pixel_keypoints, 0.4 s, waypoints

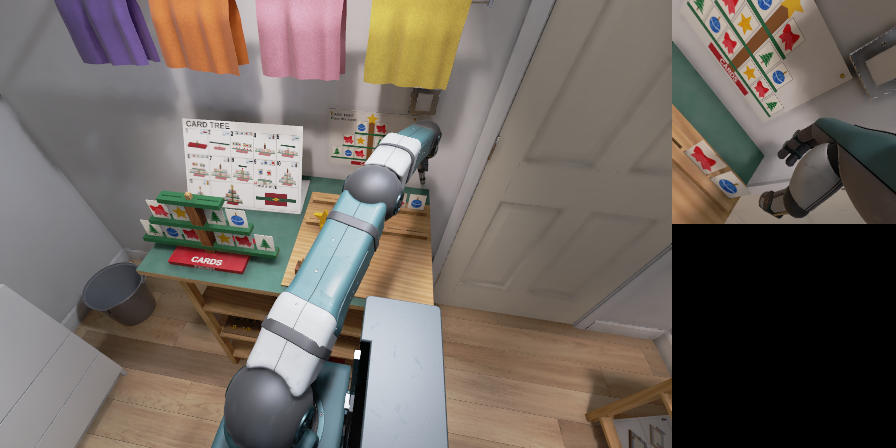R 279 -161 1013, 24 69 68, 18 -72 67, 48, tips 15 15 124, 21 79 126, 4 79 125. Base. Head -80 47. Camera 1650, 0 -68 -73

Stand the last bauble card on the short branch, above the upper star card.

R580400543583451548583439531t500511499i500489499m500491499 B500500500
